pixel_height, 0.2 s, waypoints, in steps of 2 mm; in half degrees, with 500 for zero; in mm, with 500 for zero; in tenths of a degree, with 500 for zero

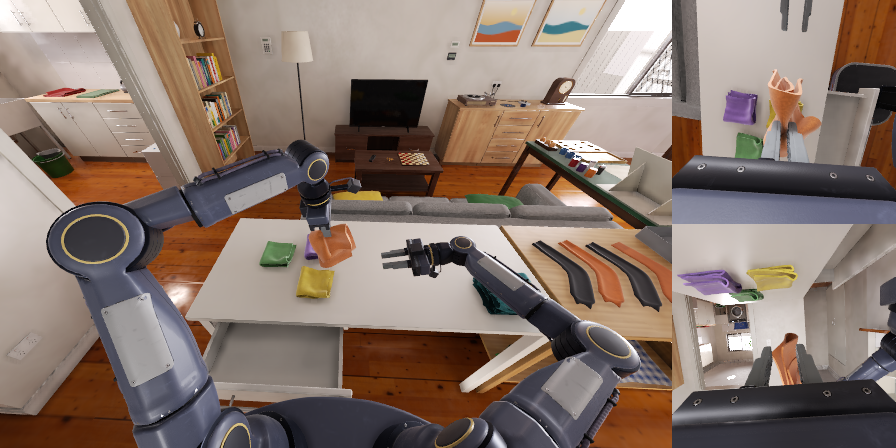R 158 559 456, -97 25 4, -4 1 -100, 31. L -24 416 443, 15 97 17, -2 17 -98, 8. Base. Camera 1596, 0 66 75, 100 0 0

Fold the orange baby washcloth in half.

R385259519499501501500 L327229591501501500498 B500500500
